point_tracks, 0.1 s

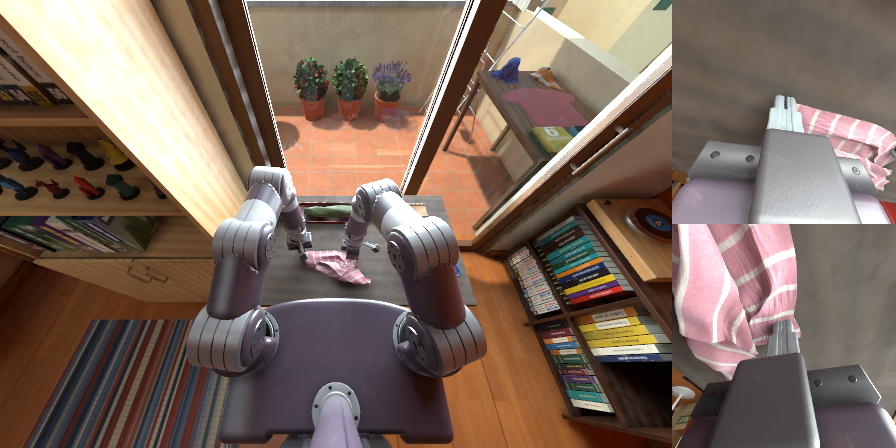R 68 140 960, 0 54 84, 12 -84 54, 0. L -144 120 974, 0 54 84, 99 -11 7, 2. Base. Head 0 57. Camera 899, 0 -54 -84
0: (352.7, 242.5, 0.859)
1: (350.6, 257.7, 0.955)
2: (351.0, 253.5, 0.966)
10: (297.8, 237.4, 0.872)
11: (304.3, 250.3, 0.974)
12: (299.2, 250.9, 0.973)
base: (0.000, 0.000, 0.000)
head: (0.000, 1.001)

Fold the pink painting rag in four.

0: (353.0, 241.4, 0.848)
1: (350.9, 257.5, 0.942)
2: (351.3, 252.1, 0.956)
10: (298.0, 238.1, 0.875)
11: (304.5, 250.9, 0.977)
12: (299.2, 251.6, 0.975)
head: (-0.002, 1.001)
